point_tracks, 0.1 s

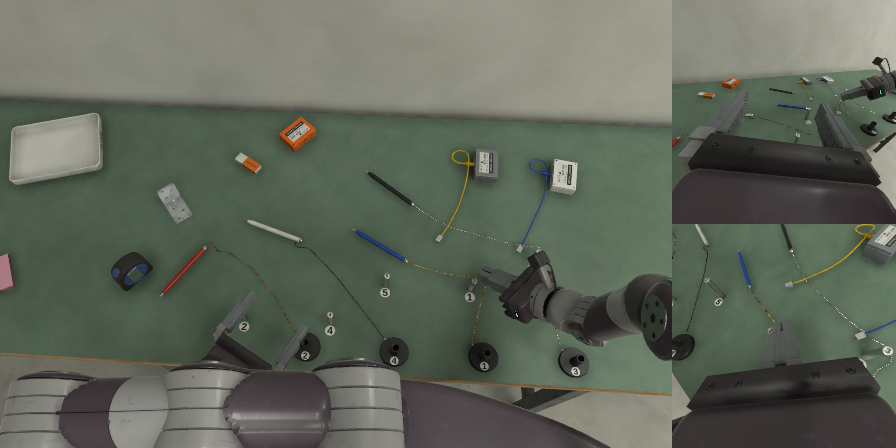R 292 100 1064, -53 -25 81, 73 -63 29, 2. L -100 151 912, 53 -74 42, 84 51 -18, 94. Camera 1922, -2 -43 -90
0: (538.8, 297.3, 0.967)
1: (483.3, 278.7, 1.061)
2: (490.6, 271.4, 1.067)
10: (229.4, 376.7, 0.862)
11: (302.8, 333.5, 0.901)
12: (246.0, 296.3, 0.922)

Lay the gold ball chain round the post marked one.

0: (537.6, 301.3, 0.991)
1: (482.8, 283.4, 1.085)
2: (491.3, 274.9, 1.092)
10: (229.5, 376.6, 0.862)
11: (302.9, 333.4, 0.902)
12: (246.1, 296.2, 0.922)
